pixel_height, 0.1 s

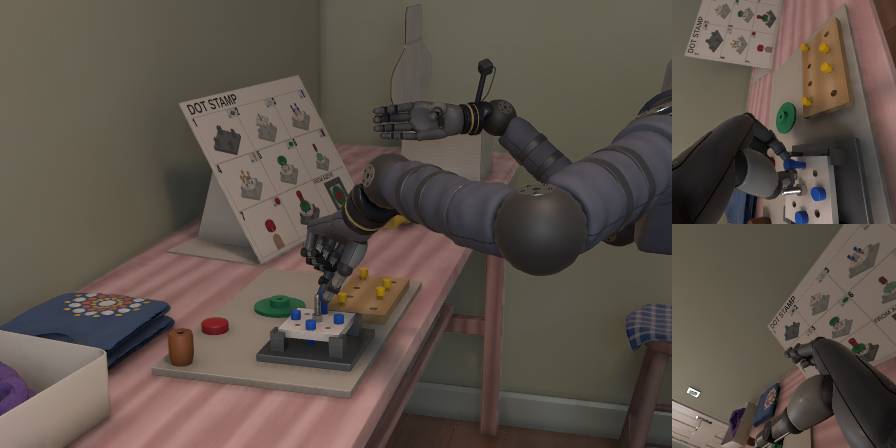R 130 302 1879, -53 -6 -85, -85 3 53, 96, tips 15 -12 123, 21 106 124, 4 106 125, -13 107 122, -28 104 102. L -17 475 1372, -38 92 -8, 26 3 -96, 3, tips 15 -34 124, 16 -59 125, 7 -45 64, -10 -41 57, -22 -41 52. Base. Camera 562, 0 26 96, 100 0 0

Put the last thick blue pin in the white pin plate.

R405115260 L324296079500500500497t500498500i500502500m500500500r500500500l501501501 B500500500
